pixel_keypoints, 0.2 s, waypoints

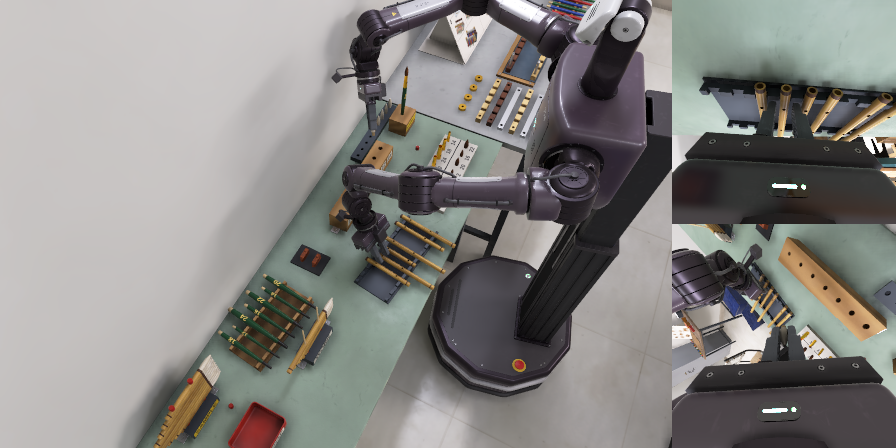R 104 -281 1581, 12 93 34, -14 -32 94, 10. L 134 90 1620, 38 71 60, 60 -68 42, 22. Base. Camera 2220, -3 -55 -84

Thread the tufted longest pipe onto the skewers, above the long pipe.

R531288500536353503534351497 L531503503549539503541554503 B500500500
